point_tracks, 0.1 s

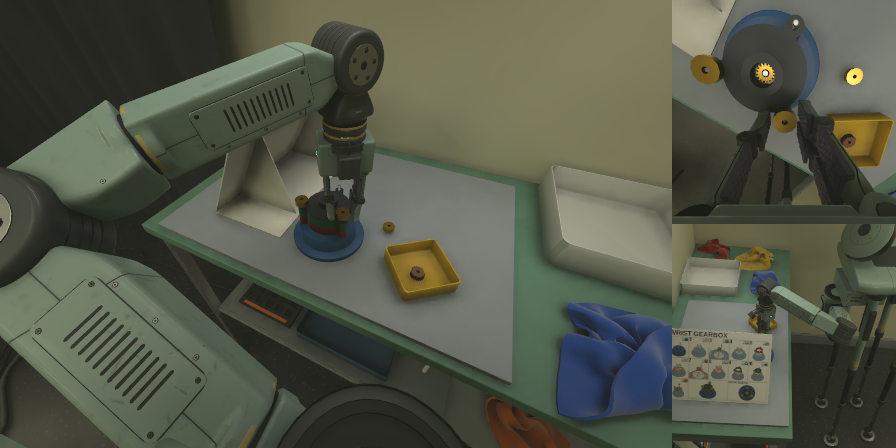R 12 -28 495, 0 71 71, 99 -11 11, 30. Base. Head 18 45. Camera 459, 0 -71 -71
0: (343.0, 150.6, 0.410)
1: (328.2, 209.7, 0.492)
2: (354.7, 206.8, 0.498)
base: (0.000, 0.000, 0.000)
head: (0.314, 0.786)

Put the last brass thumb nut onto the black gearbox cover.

0: (343.1, 150.6, 0.410)
1: (331.0, 214.0, 0.484)
2: (351.7, 202.7, 0.506)
head: (0.313, 0.786)
